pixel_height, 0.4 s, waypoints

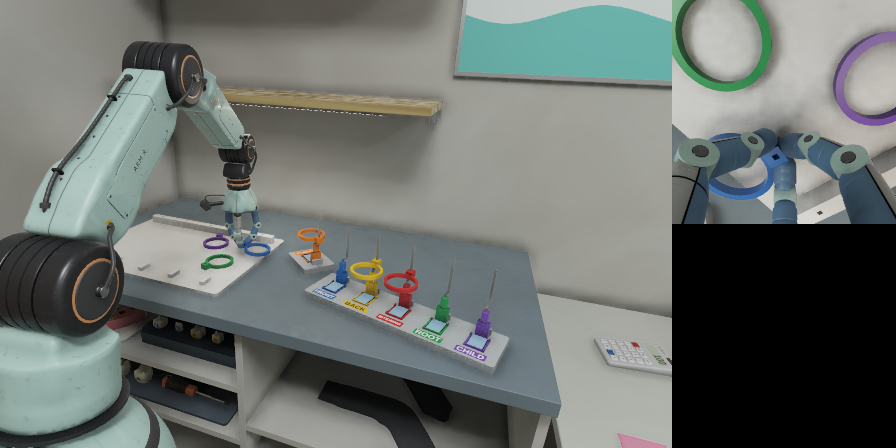R -237 450 1038, 1 100 -1, -5 1 100, 9, tips 0 -15 146, 5 3 146, -13 9 146. Base. Camera 487, 1 35 94, 100 -4 0

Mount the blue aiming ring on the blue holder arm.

R248226095499531501491t500508496i492497495m510493495 B500500500
